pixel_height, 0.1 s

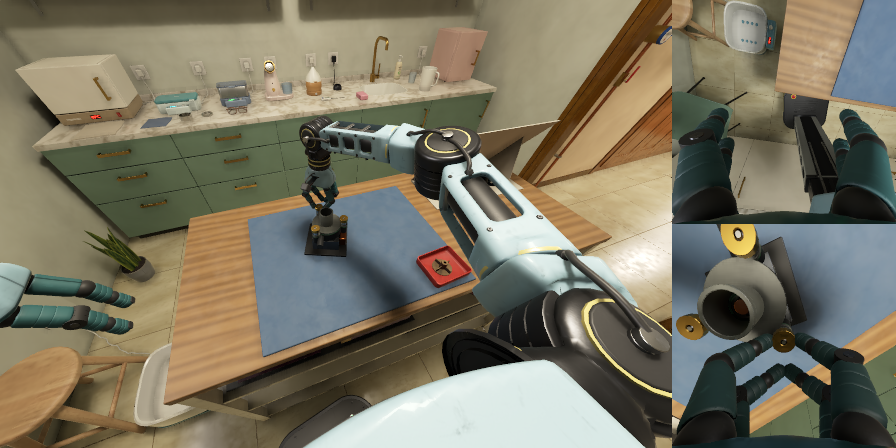R -44 464 529, 0 100 0, -92 0 40, 18, tips 18 -17 130, 19 17 131, -19 6 127, -19 -6 127. L -329 283 81, 0 100 0, 88 0 47, 112, tips 19 66 131, 19 -66 131, -19 -66 131, -19 66 131. Base. Head -28 47. Camera 578, 0 73 69, 100 0 0

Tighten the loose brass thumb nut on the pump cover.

R321202115500495500486t500503499i500494498m500498499r500502499 L052338296 B500500500 E501500
